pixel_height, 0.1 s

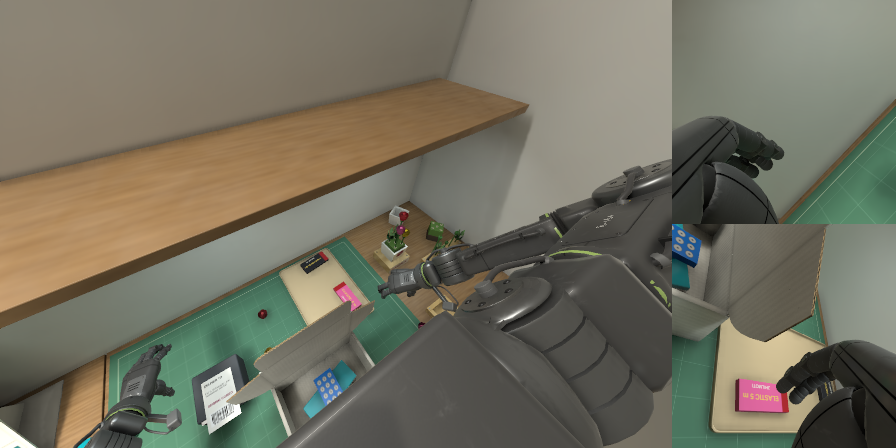R 176 616 294, 6 98 17, -100 5 5, 62, tips 13 2 105, 20 76 105, 5 77 105, -8 34 56, -18 33 50. L -401 629 110, -13 94 31, 37 34 -86, 81, tips 13 10 103, 18 -89 104, 3 -89 105, -11 -90 102, -24 -88 86. Base. Head -33 47. Camera 802, 0 73 68, 100 0 0

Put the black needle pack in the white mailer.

R377278195502519503499t500500500i500500499m499500500r500500500l500500500 L167369172 B500500500 E501500
